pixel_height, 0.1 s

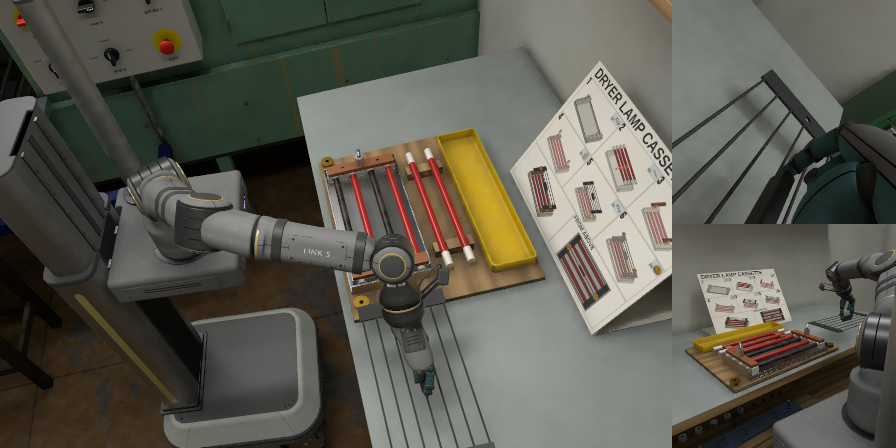R 16 924 413, -1 100 1, 17 2 -98, 37, tips 13 5 105, 13 73 106, 5 38 53. Base. Camera 1009, -11 78 62, 99 13 0

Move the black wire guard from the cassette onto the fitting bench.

R426387040499500499485t500511500i500489500m500500500 B500500500
